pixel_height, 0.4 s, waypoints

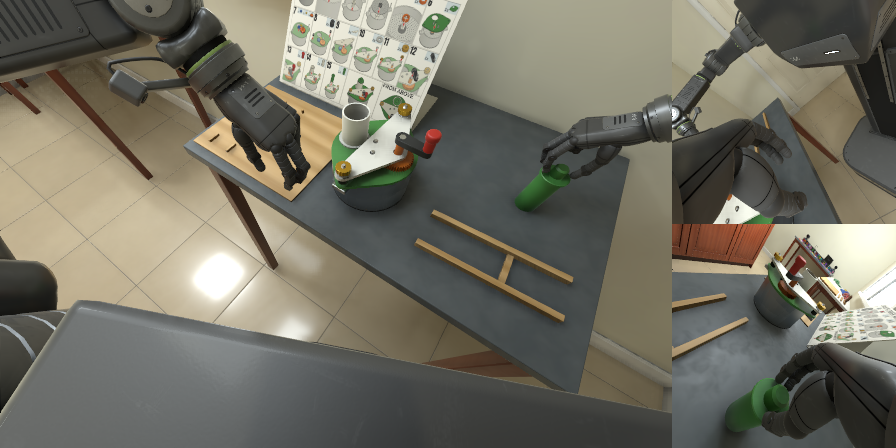R 409 374 329, 1 100 1, -90 0 45, 33, tips 13 17 105, 20 62 105, 5 62 105, -8 34 56, -18 33 50. L -83 284 244, 1 100 0, -86 1 50, 40, tips 12 -13 105, 20 -65 106, 5 -66 105, -8 -34 55, -18 -33 50. Base. Head 10 60. Camera 486, 0 87 50, 100 0 0

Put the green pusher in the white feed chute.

R561168112500500500472t500513498i500492499m500493499r500500498l500500498 L274171202500500500501t500500500m500500500r500500500l501500499 B500500500
